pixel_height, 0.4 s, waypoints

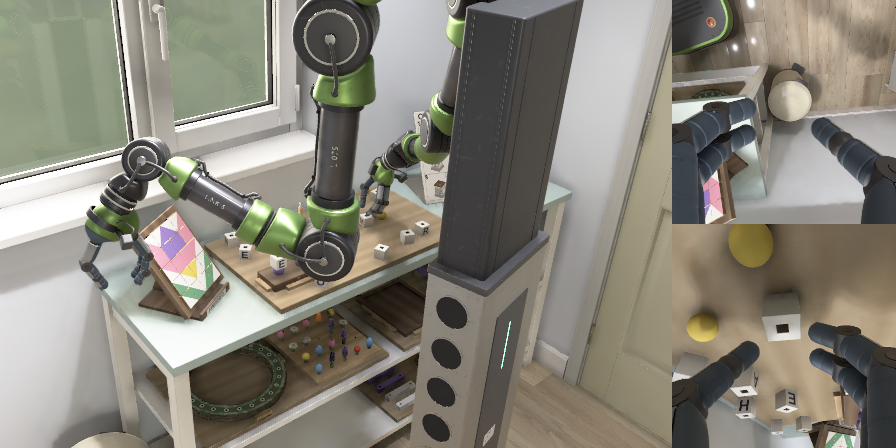R 126 997 1865, -34 93 -17, 45 0 -89, 39, tips 0 -28 146, 12 27 147, -12 28 147. L -370 736 1078, 0 100 0, -88 -1 -47, 43, tips 0 31 145, 12 -30 146, -12 -30 146. Base. Camera 1075, 2 49 87, 100 -3 0

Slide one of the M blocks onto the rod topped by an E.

R366215047500500500505t500497500i500503500m500503500 L119277338500500500501t500500501i500501500m500501500 B500500500
